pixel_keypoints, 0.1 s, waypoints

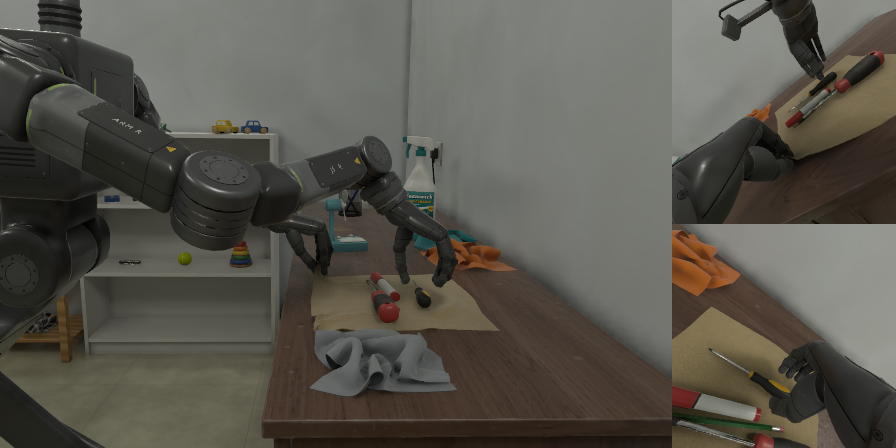R 147 90 937, -1 98 19, 100 1 0, 38, tips 15 20 125, 21 74 126, 4 74 125, -13 74 122, -27 75 109. L -33 88 1078, 33 93 18, -94 33 3, 0, tips 15 -42 125, 21 -54 127, 3 -48 126, -13 -47 122, -27 -49 110. Base. Camera 1108, 1 -98 -18

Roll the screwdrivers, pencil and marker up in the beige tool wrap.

R586487504567589503600589503t500499500i500500500m500500500r500500500l499500500 L462481499478567500487562500t501477491i498515494m501507496r500499500l500500500 B500500500
